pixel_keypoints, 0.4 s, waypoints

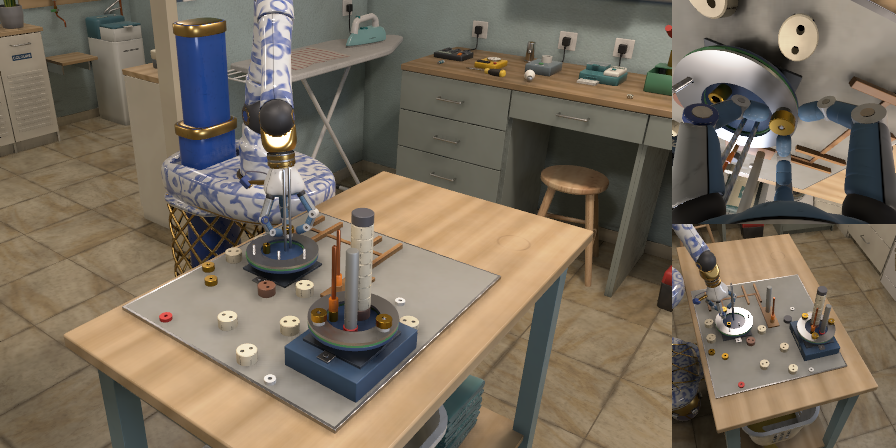R -103 20 1410, 8 96 27, 75 -23 62, 35, tips 0 -26 132, 22 13 132, -22 13 133. Base. Camera 1538, 1 -90 -45

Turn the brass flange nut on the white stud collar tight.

R445433493448518497458506502t500501500i500500500m500500500 B500501500
